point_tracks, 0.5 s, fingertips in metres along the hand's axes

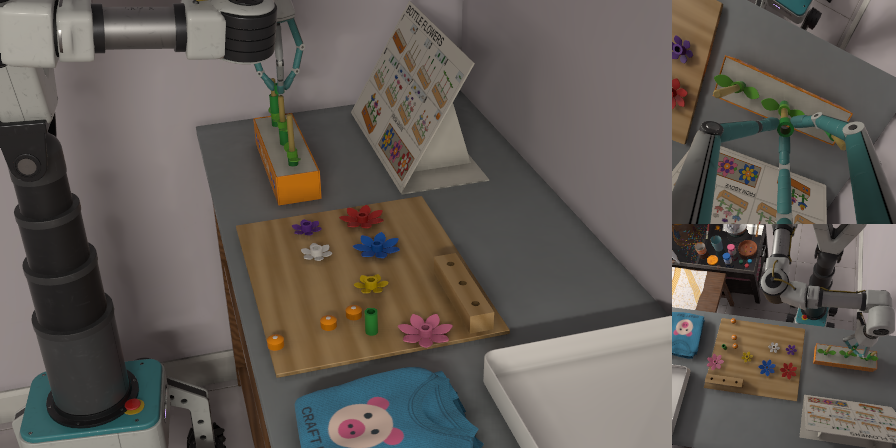R -115 -284 1864, 3 86 51, -13 -50 86, 15, tips 0 -13 199, 14 8 199, -11 7 198. Base. Camera 1709, -5 -86 -52
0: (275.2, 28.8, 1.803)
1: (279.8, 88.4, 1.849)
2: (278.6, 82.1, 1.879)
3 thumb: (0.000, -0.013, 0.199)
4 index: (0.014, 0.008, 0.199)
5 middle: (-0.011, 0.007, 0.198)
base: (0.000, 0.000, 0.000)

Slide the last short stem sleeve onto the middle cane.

0: (278.8, 52.0, 1.829)
1: (282.1, 108.9, 1.881)
2: (281.4, 105.2, 1.898)
3 thumb: (0.000, -0.004, 0.196)
4 index: (-0.001, 0.000, 0.193)
5 middle: (0.001, 0.002, 0.194)
